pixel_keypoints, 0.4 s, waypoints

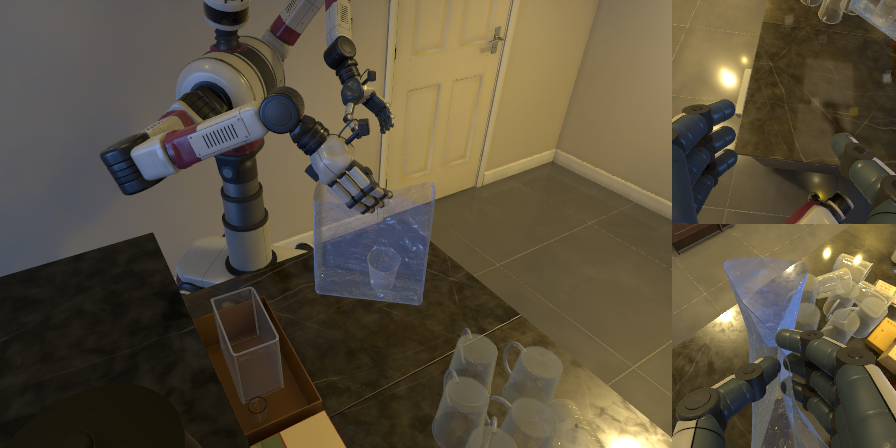R 76 -47 875, 72 64 26, -17 53 -83, 1, tips 0 -12 143, 23 3 145, 0 7 147, -23 3 145. L 100 -263 1305, 39 92 -7, -83 32 -45, 78, tips 0 48 145, 23 -47 147, 0 -48 146, -23 -47 146. Camera 873, 0 -81 -58

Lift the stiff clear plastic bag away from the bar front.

R455431382501521342495527348t500504498i500499500m500494497r500499499 L518299500520363498550350501t500500500i500500500m500500500r500500500
